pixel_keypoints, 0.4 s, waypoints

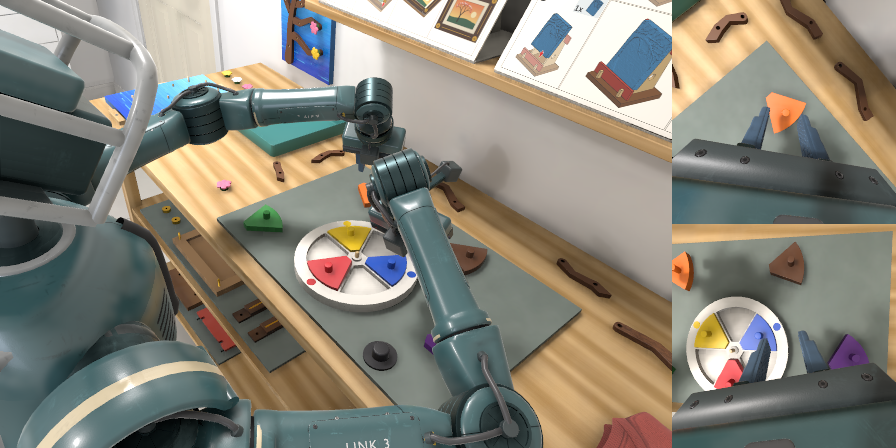R 128 46 794, 23 50 84, 79 41 -46, 40. L 78 -116 1023, 7 43 90, 96 21 -17, 40. Base. Camera 628, 5 -79 -62

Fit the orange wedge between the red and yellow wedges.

R643529359602578374644587400 L540378518554430517526423516
